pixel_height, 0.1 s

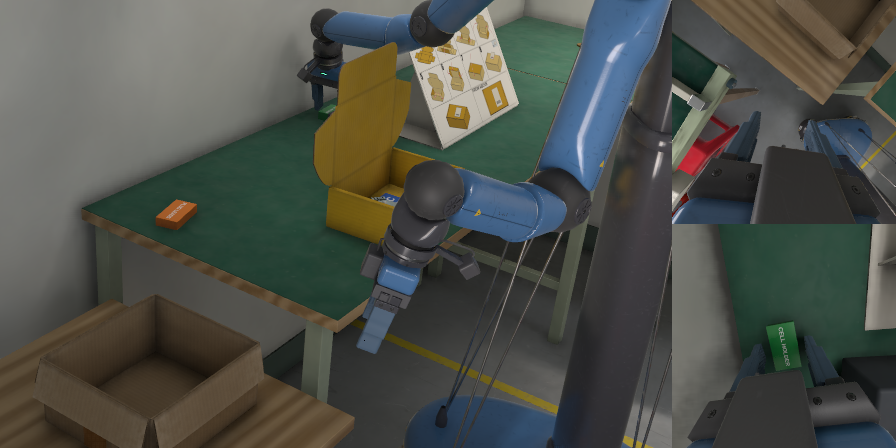R 52 841 2254, 11 97 21, 88 0 -48, 57. L 105 727 1112, -26 97 4, 13 -1 99, 64. Base. Camera 870, 4 46 89, 100 -8 0

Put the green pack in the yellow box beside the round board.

R330109020500500500497 L371326142 B500500500
